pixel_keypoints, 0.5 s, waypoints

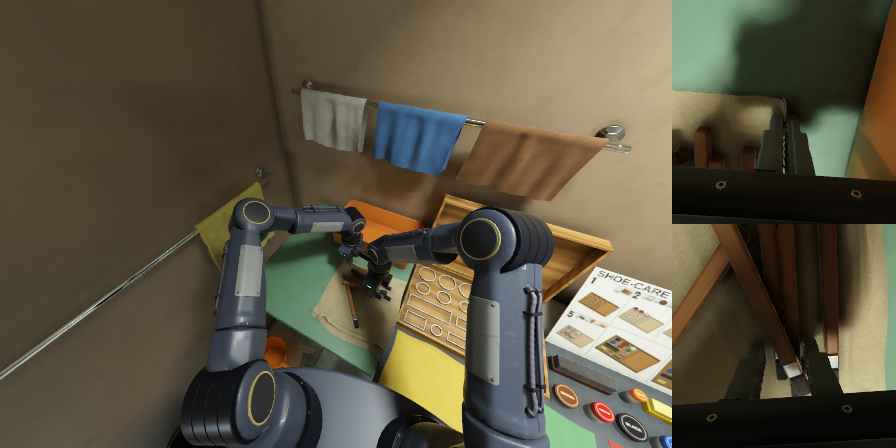R 130 228 776, 0 70 71, 55 -59 59, 33. L 53 144 876, 0 70 71, 50 -62 61, 2. Base. Head 15 45. Camera 737, 0 -70 -71

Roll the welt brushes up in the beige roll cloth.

R537561505528603494538577516 L514525503514549506510558498 B500500500 E501500
